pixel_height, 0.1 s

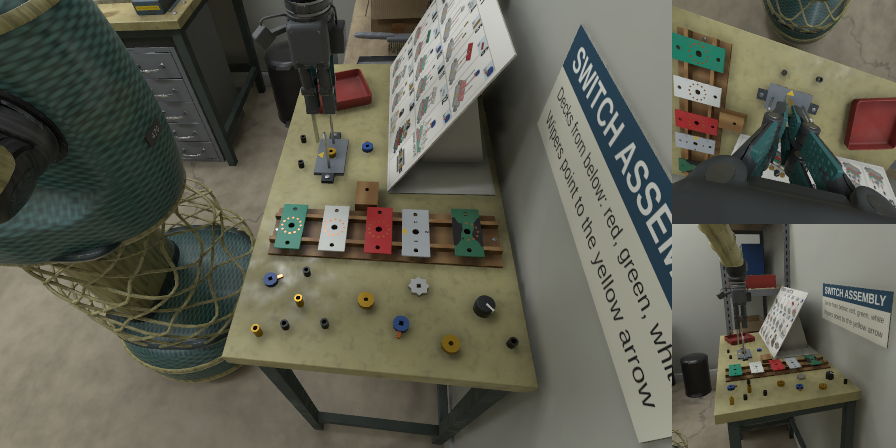R -58 379 548, 0 100 0, 12 0 99, 5. Camera 521, -7 80 60, 100 8 0

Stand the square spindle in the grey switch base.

R334106125501500499495
